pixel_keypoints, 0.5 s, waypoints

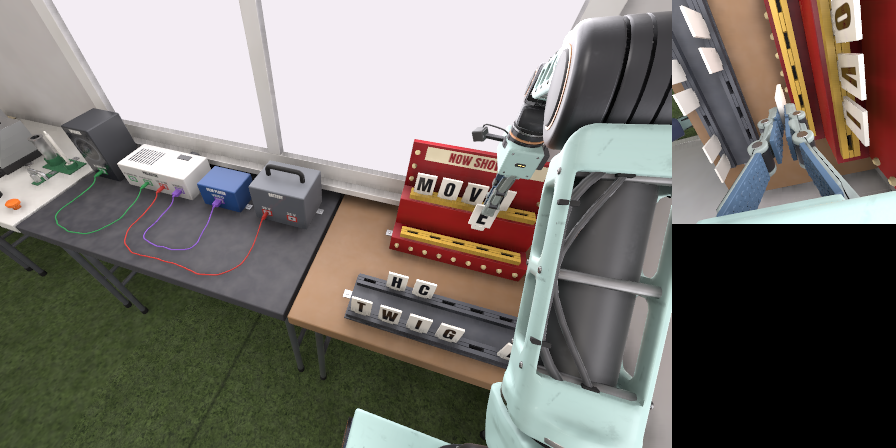R 365 -41 711, 0 68 74, 32 -70 64, 5. Base. Camera 751, 0 -68 -74

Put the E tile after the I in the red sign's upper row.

R725384509699452512698445505 B500500500
